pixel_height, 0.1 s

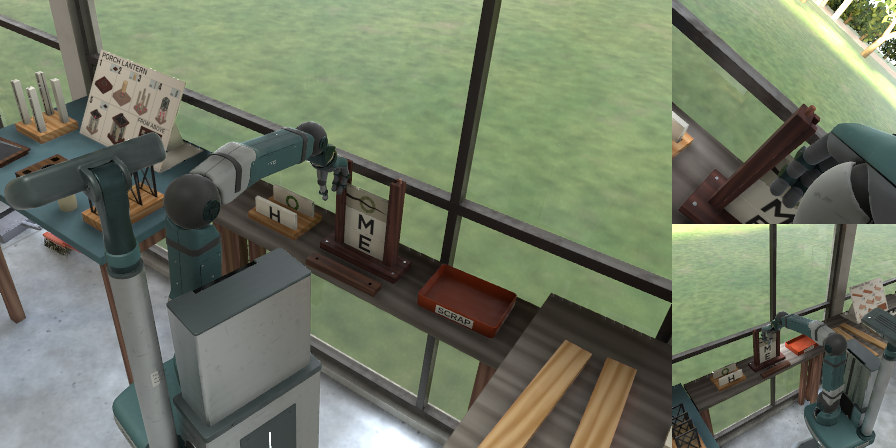R 14 876 1326, -3 100 3, 61 -1 80, 28, tips 15 25 124, 21 69 126, 4 68 125. Base. Camera 1118, 2 59 80, 100 -3 0

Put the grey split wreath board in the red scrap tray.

R330190242500500500501t500499500i500501500m500500500 B474500500
